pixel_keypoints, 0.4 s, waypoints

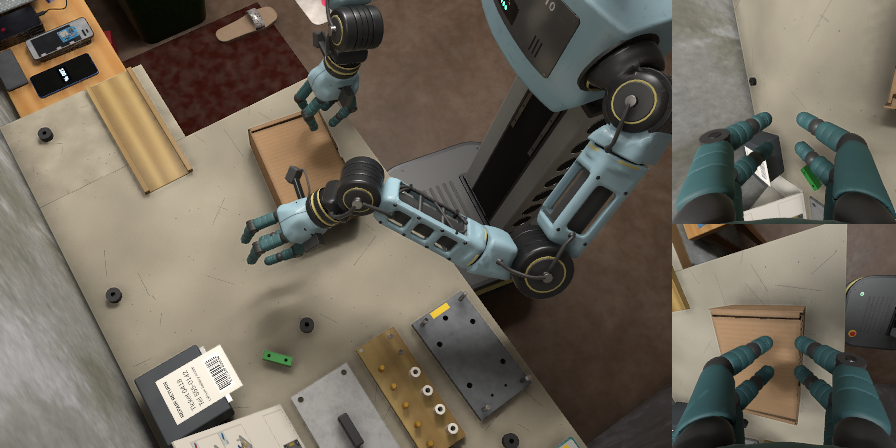R -29 -200 1175, -27 46 85, 88 -25 41, 22, tips 19 -19 131, 19 19 131, -19 19 131, -19 -19 131. L -125 41 1059, -73 44 52, 61 9 79, 24, tips 19 20 131, 19 -20 131, -19 -20 131, -19 20 131. Base. Camera 1114, 5 -39 -92

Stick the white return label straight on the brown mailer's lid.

R467252496451320504473311499t499500500i500500500r500499500 L477581493431640475416643475t500500500i500500500m500500500r500501500 B500500500
